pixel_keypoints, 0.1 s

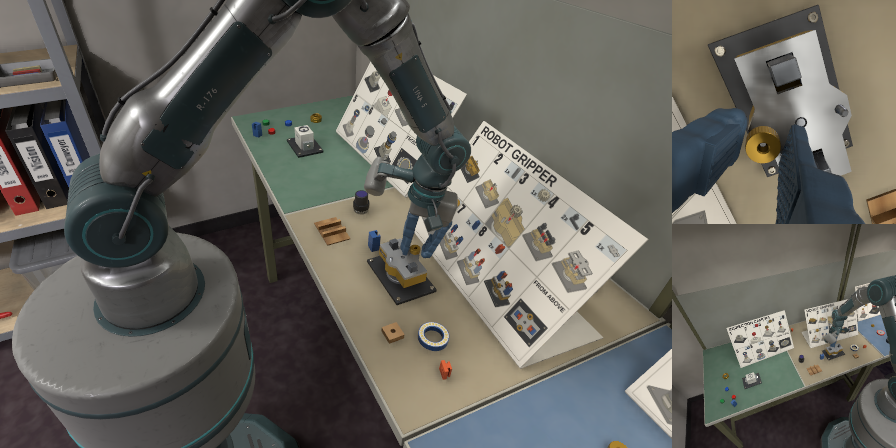R 154 49 937, -13 74 66, -97 -24 8, 27. Base. Camera 706, 0 -77 -63

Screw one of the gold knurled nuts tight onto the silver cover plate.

R586466503582535505562538485
